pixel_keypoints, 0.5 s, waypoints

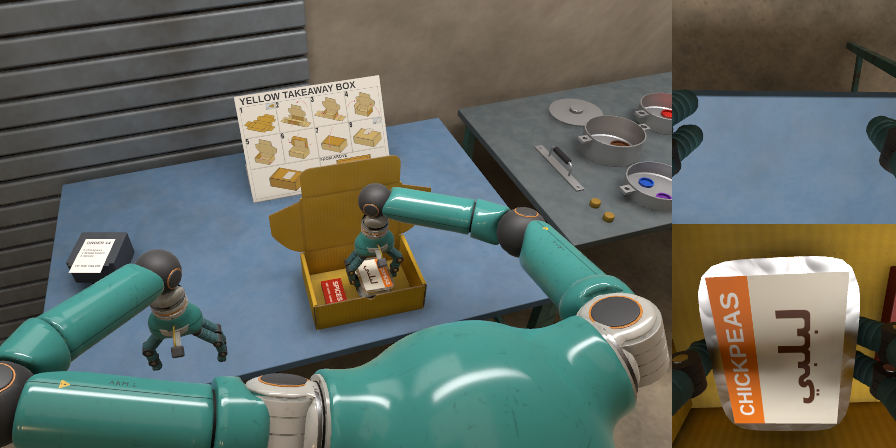R 90 123 1311, 3 74 68, -97 17 -14, 73, tips 0 -48 146, 12 43 145, -12 42 146. L -273 247 1022, 3 73 68, -97 17 -15, 100, tips 0 59 146, 12 -58 147, -12 -58 147. Base. Camera 1029, -3 -73 -68

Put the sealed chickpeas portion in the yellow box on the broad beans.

R538494465561544469514558466t500487500i500516502m500517501 L339637500319707499386686500t500501500i500500500m500500500 B500500500
